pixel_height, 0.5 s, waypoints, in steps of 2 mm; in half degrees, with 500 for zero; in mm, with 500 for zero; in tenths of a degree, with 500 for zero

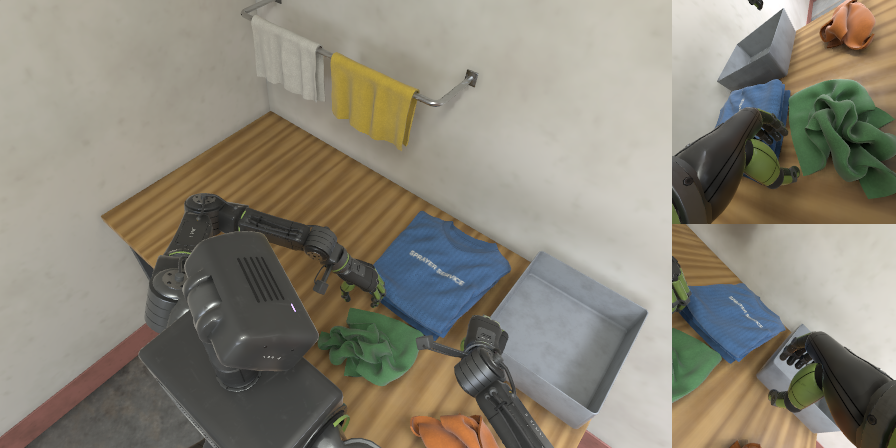R 286 916 436, 8 98 17, 43 -19 88, 50, tips 15 14 124, 21 79 125, 4 79 125, -13 79 121, -28 81 109. L 62 1034 617, 0 100 -1, -99 0 16, 51, tips 15 -14 124, 21 -80 125, 4 -80 125, -12 -80 121, -28 -83 110. Base. Camera 1924, 0 76 65, 100 0 0

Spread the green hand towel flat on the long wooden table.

R469344504500500500499t500500500i500500500m500500500r500499500l500499500 L364311417500524500499t500500500i500500500m500500500r500500500l500501500 B500500500
